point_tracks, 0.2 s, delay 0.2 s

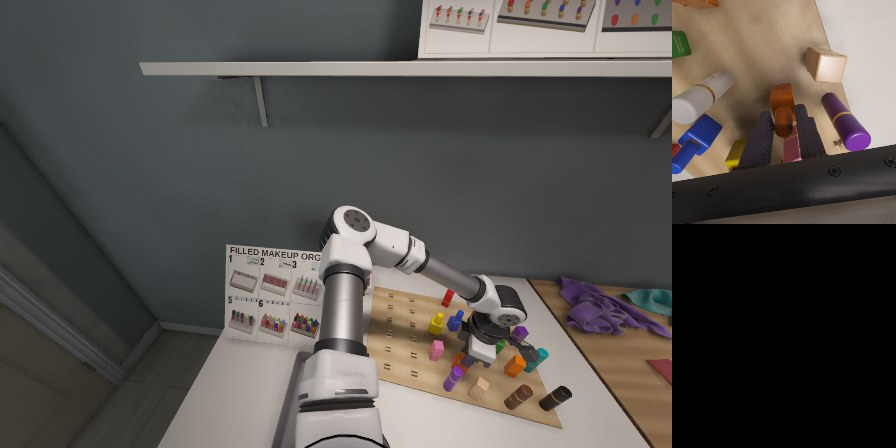R 347 352 596, 0 82 58, -46 51 -73, 24. Base. Camera 711, 0 -82 -57
0: (482.8, 330.9, 0.527)
1: (465.8, 347.7, 0.612)
2: (465.2, 363.3, 0.580)
base: (0.000, 0.000, 0.000)

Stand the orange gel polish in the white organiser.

0: (483.8, 329.5, 0.523)
1: (466.4, 350.7, 0.600)
2: (466.2, 357.8, 0.585)
